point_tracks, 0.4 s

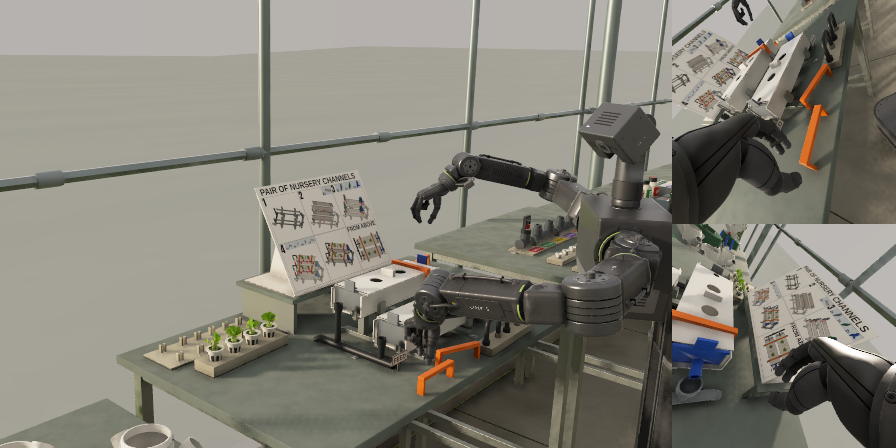R 262 -13 2088, -16 96 21, -97 -12 -19, 20, tips 12 23 105, 20 56 105, 5 56 105, -8 34 55, -18 33 49. L 191 277 1496, -2 97 25, 13 25 -96, 32, tips 12 -18 104, 20 -62 105, 6 -62 105, -9 -34 56, -18 -33 50. Base. Camera 1545, 2 -97 -24
0: (431.4, 178.7, 2.063)
1: (430.2, 219.3, 2.092)
2: (417.4, 217.7, 2.084)
3: (0.012, 0.023, 0.105)
4: (0.020, 0.056, 0.105)
5: (0.005, 0.056, 0.105)
6: (-0.008, 0.034, 0.055)
7: (-0.018, 0.033, 0.049)
10: (428.3, 300.6, 1.466)
11: (428.5, 359.5, 1.471)
12: (422.3, 349.0, 1.521)
13: (0.012, -0.018, 0.104)
14: (0.020, -0.062, 0.105)
15: (0.006, -0.062, 0.105)
16: (-0.009, -0.034, 0.056)
17: (-0.018, -0.033, 0.050)
base: (0.000, 0.000, 0.000)

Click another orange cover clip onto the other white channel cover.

0: (431.5, 178.7, 2.063)
1: (430.2, 219.3, 2.092)
2: (417.5, 217.8, 2.084)
3: (0.012, 0.024, 0.105)
5: (0.006, 0.056, 0.105)
6: (-0.009, 0.034, 0.055)
7: (-0.018, 0.033, 0.050)
10: (437.8, 292.2, 1.506)
11: (442.4, 348.8, 1.516)
12: (426.2, 340.2, 1.557)
15: (0.006, -0.061, 0.105)
base: (0.000, 0.000, 0.001)
